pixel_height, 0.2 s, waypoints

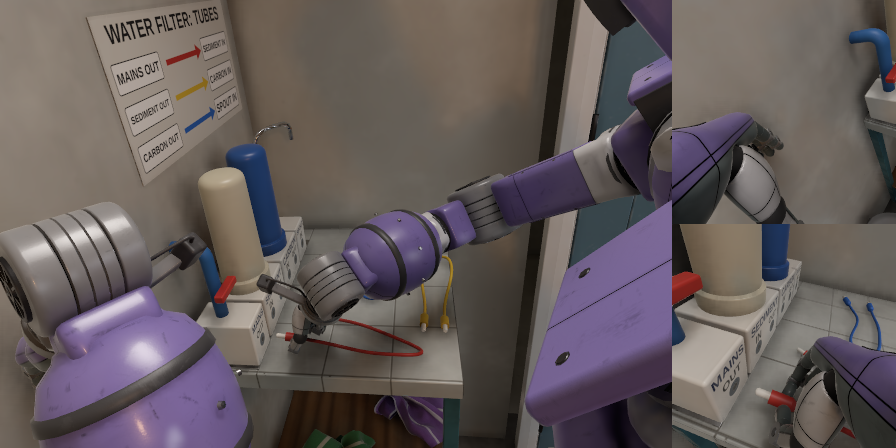R -122 525 562, -42 91 -5, 15 12 98, 3, tips 18 34 106, 18 58 108, 6 45 63, -10 43 56. L -259 334 303, 0 100 0, 84 0 -54, 96, tips 15 12 123, 21 -106 124, 4 -106 125, -13 -107 122. Base. Camera 555, -5 48 88, 99 10 0

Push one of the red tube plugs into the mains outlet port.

R292346021500500500497t501506497i502491495m500500500r500499500 L109397221 B500500500
